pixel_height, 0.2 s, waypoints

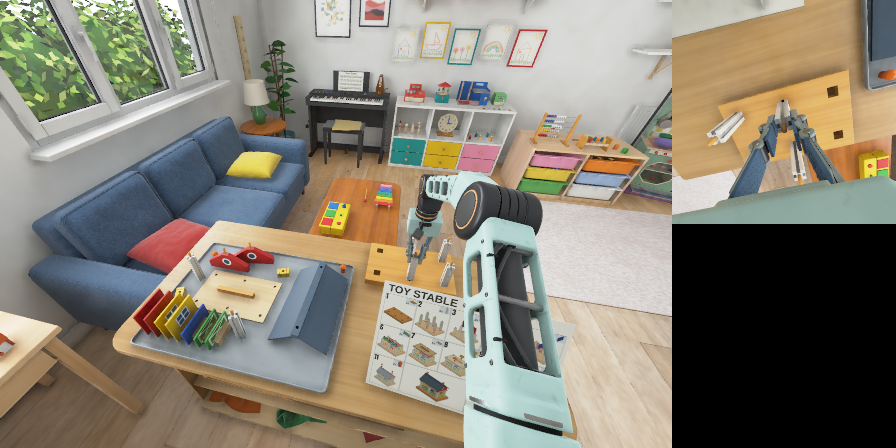R 270 670 640, 0 100 0, -97 0 22, 23. Base. Camera 810, 0 63 77, 100 0 0

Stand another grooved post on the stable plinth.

R414257136500500500491 B500500500
